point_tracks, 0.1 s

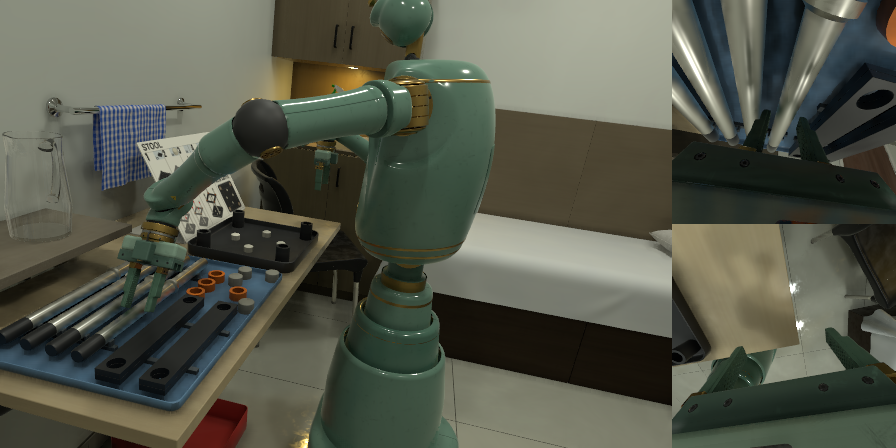R -50 -143 1577, -11 95 29, 19 -27 95, 110. L -372 150 841, -19 96 -22, 98 16 -14, 37. Base. Camera 1231, 11 -95 -29
0: (324.4, 148.7, 1.542)
1: (316.6, 186.0, 1.515)
2: (324.6, 179.4, 1.638)
10: (155.6, 241.0, 0.868)
11: (151.7, 305.3, 0.837)
12: (123.9, 299.5, 0.845)
base: (0.000, 0.000, 0.000)

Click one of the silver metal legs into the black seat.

0: (324.5, 148.7, 1.542)
1: (316.6, 186.0, 1.515)
2: (324.6, 179.4, 1.638)
10: (156.4, 246.5, 0.871)
11: (152.4, 310.7, 0.841)
12: (124.7, 304.9, 0.849)
